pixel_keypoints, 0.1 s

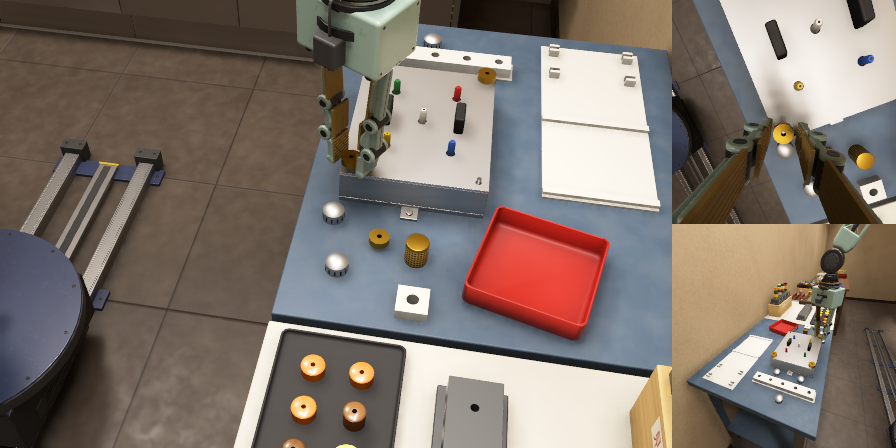R 21 -97 1034, -1 67 74, 78 47 -41, 35. Camera 782, 1 -67 -74

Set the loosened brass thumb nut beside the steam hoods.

R518281500504371504526408496
